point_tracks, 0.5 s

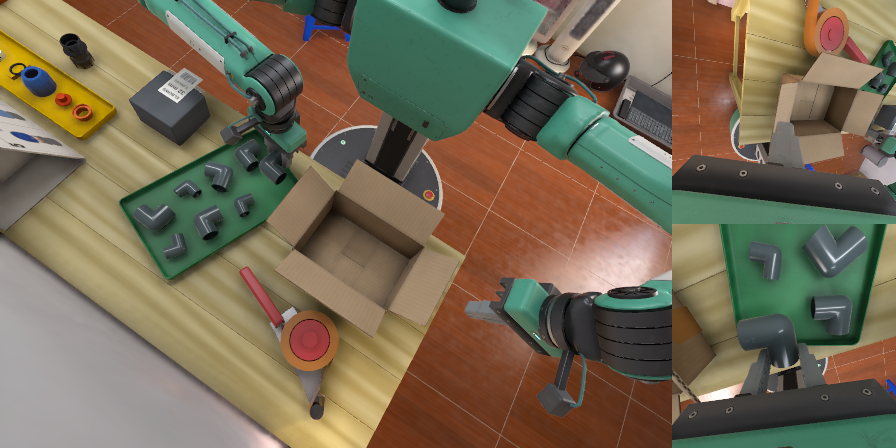R -119 -145 772, -10 36 93, -72 -67 18, 35. L 211 130 553, -45 10 89, -71 -64 -29, 0. Base. Camera 767, 12 -36 -92
0: (275.7, 118.8, 0.661)
1: (287.6, 162.5, 0.767)
2: (269.5, 146.0, 0.777)
10: (552.9, 319.5, 0.446)
11: (470.9, 305.3, 0.550)
12: (478.9, 312.8, 0.556)
base: (0.000, 0.000, 0.000)

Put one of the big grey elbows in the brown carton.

0: (283.0, 94.9, 0.580)
1: (295.7, 142.4, 0.691)
2: (273.7, 133.5, 0.692)
10: (553.0, 319.7, 0.446)
11: (471.0, 305.5, 0.550)
12: (479.0, 313.0, 0.556)
